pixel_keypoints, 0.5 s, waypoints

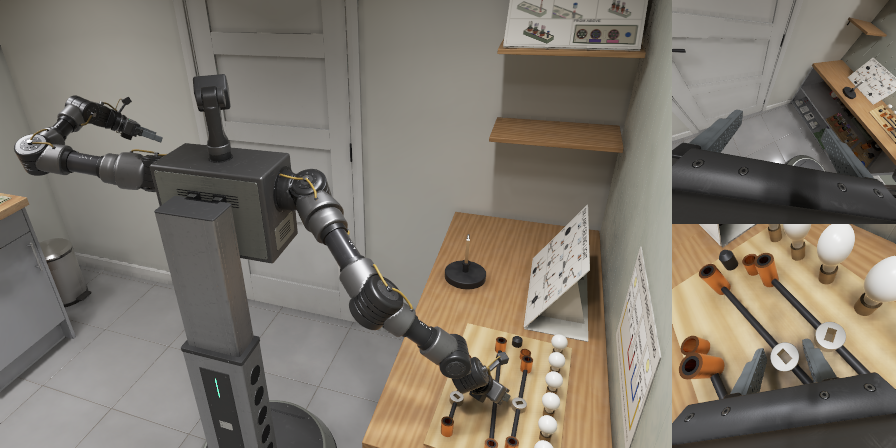R 444 461 1462, 55 41 72, 63 36 -69, 51. L -674 -327 1975, 79 28 55, 48 30 -83, 110. Base. Camera 1186, -5 -86 -50

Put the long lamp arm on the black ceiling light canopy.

R643736502651742497665757508 L288350500 B500500500
